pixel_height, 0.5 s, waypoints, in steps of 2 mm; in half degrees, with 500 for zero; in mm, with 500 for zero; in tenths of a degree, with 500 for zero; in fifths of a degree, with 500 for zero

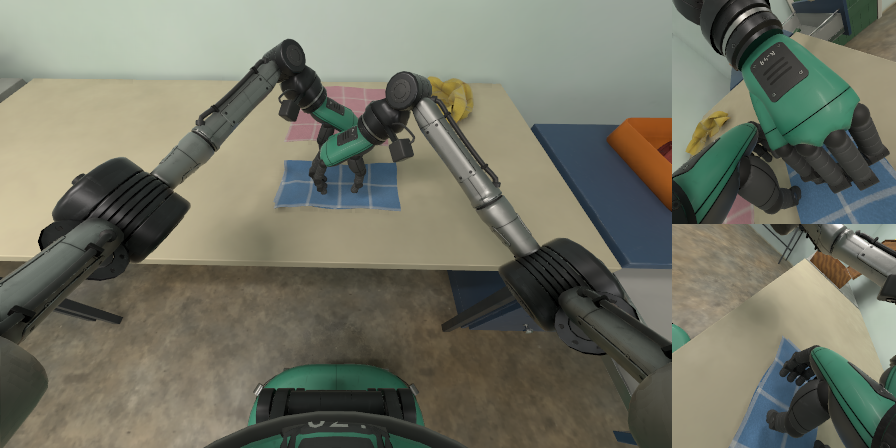R 6 397 354, 1 100 -1, -100 1 2, 50, tips 15 15 124, 21 79 125, 4 79 125, -12 80 122, -28 82 109. L 11 398 447, -1 100 0, -100 -1 2, 49, tips 15 -15 124, 21 -79 125, 4 -79 126, -13 -80 122, -28 -81 109. Base. Head 0 45. Camera 1216, 0 83 55, 100 0 0

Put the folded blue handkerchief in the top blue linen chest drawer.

R338194398500500500499t500500500i500500500m500501500r500500500l500500500 L340164398500500500501t500499500i500500500m500500500r500500500l500500500
